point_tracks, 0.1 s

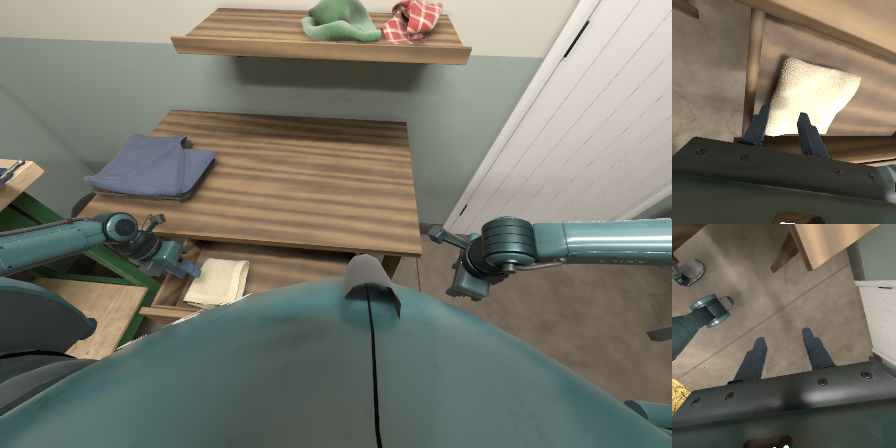R 260 120 543, 7 44 89, 40 -83 38, 50. L -392 130 662, 27 58 77, 96 -9 -27, 39. Base. Head 6 54. Camera 1331, 0 -58 -81
0: (478.8, 261.2, 0.436)
1: (450.8, 293.4, 0.529)
2: (457.8, 263.7, 0.556)
10: (149.5, 249.2, 0.570)
11: (196.5, 271.5, 0.654)
12: (178.6, 272.2, 0.670)
base: (0.000, 0.000, 0.000)
head: (0.100, 0.948)

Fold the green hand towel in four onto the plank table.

0: (478.9, 261.3, 0.436)
1: (450.9, 293.4, 0.529)
2: (457.9, 263.8, 0.556)
10: (144.9, 242.9, 0.549)
11: (192.4, 267.1, 0.635)
12: (173.2, 267.6, 0.649)
